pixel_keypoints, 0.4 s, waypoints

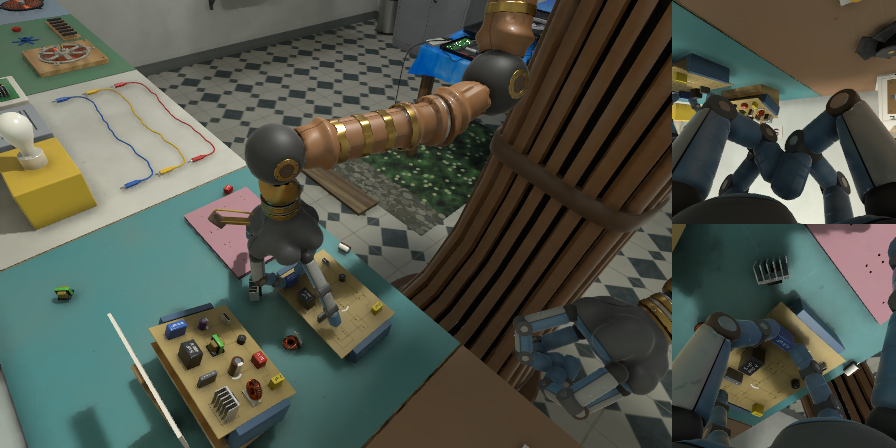R -88 96 734, -2 67 74, 75 -48 46, 24, tips 0 -21 179, 128 0 171, 0 23 179, -128 0 170. L 251 221 534, -79 54 29, 56 83 -1, 0, tips 0 4 97, 6 -4 110, 0 -13 126, -9 4 120. Base. Camera 652, 6 -71 -70

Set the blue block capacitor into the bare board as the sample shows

R448513500442585498463564502t500496500i500500500m501503500r500500500 L765679499683746501675728501t500504565i504505418m500500399r495494403 B500500500
